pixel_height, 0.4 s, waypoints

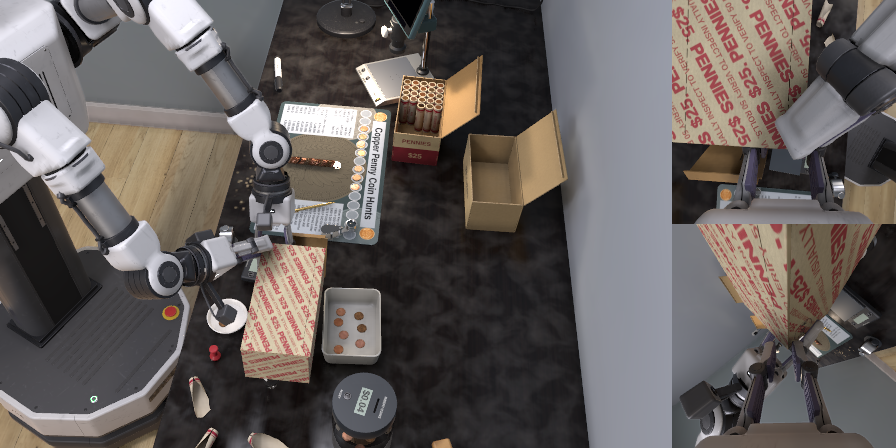R -128 968 741, 62 49 61, -65 76 7, 21. L -104 1027 756, 0 90 -44, -100 4 9, 33. Camera 1204, 1 77 63, 100 -1 0

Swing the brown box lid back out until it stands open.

R258239257499501486497 L272262172501501499491
